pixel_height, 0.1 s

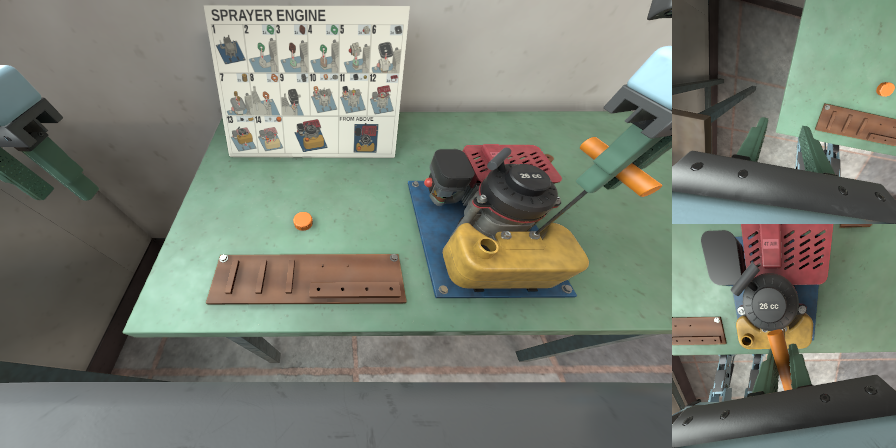R 294 192 200, 0 100 0, 98 0 22, 15. L -320 209 202, 0 100 0, 100 0 0, 44. Base. Head 0 54. Camera 397, 0 81 58, 100 0 0

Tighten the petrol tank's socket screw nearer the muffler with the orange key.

R602177204500553500485 L059186187 B500500500
